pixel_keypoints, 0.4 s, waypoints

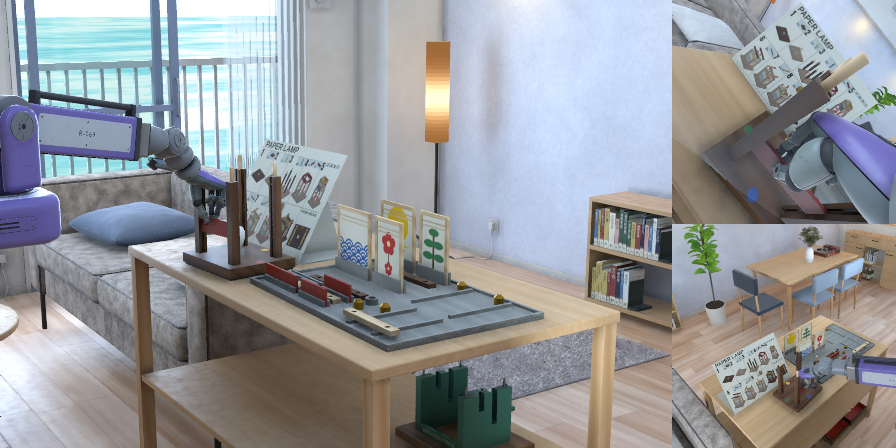R -308 -14 2440, 10 98 17, 65 -19 74, 3, tips 15 39 122, 23 59 122, 7 55 123, -8 30 68, -17 31 60. Base. Camera 1399, -1 -98 -21

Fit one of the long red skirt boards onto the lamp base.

R369451504373523506378522503t500505498i500500500m499496498r500500498l500500501 B500500500
